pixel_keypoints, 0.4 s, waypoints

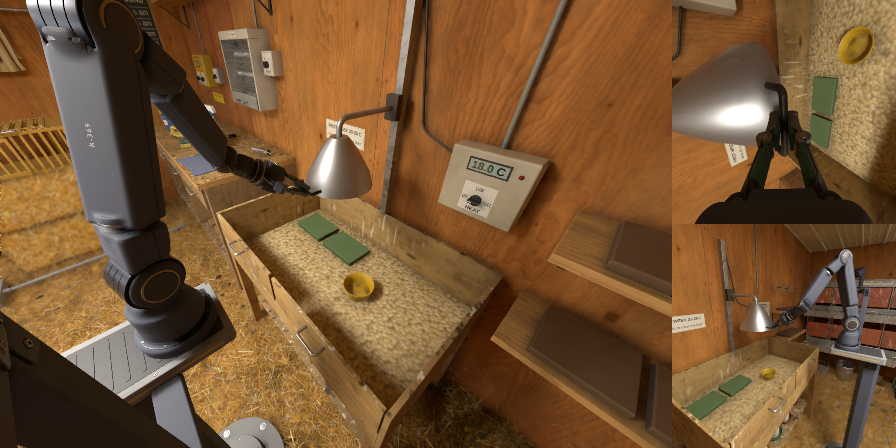R -98 -102 710, 69 20 69, -44 88 18, 9. Camera 814, 0 -81 -59

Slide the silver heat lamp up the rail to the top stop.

R417329337462360358459372357
